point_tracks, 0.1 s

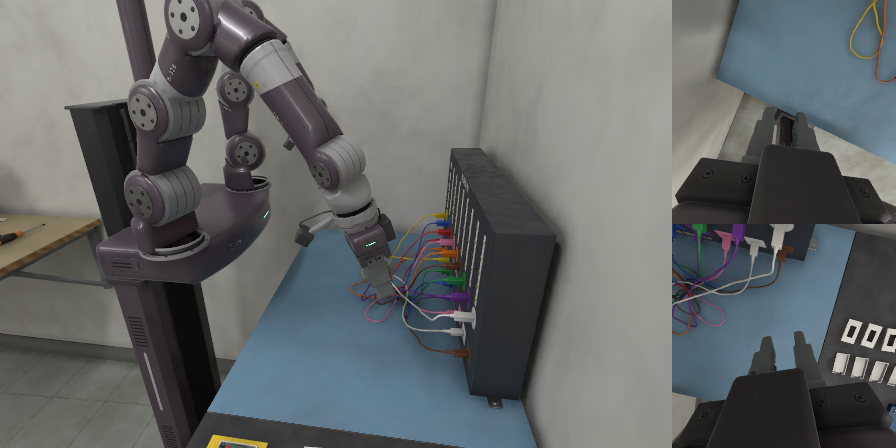R 76 101 620, 33 84 43, 21 38 -90, 26. L -43 -126 1135, 8 91 41, 13 39 -91, 26. Base. Camera 562, -3 -92 -40
0: (358.2, 223.1, 0.568)
1: (375.7, 276.0, 0.640)
2: (384.5, 290.2, 0.599)
10: (316.9, 143.5, 1.087)
11: (321.7, 184.5, 1.115)
12: (320.3, 180.2, 1.156)
base: (0.000, 0.000, 0.000)

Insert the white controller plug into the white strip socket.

0: (328.2, 218.1, 0.551)
1: (344.9, 272.6, 0.627)
2: (355.6, 286.4, 0.587)
10: (316.8, 143.5, 1.087)
11: (321.6, 184.5, 1.115)
12: (320.2, 180.2, 1.156)
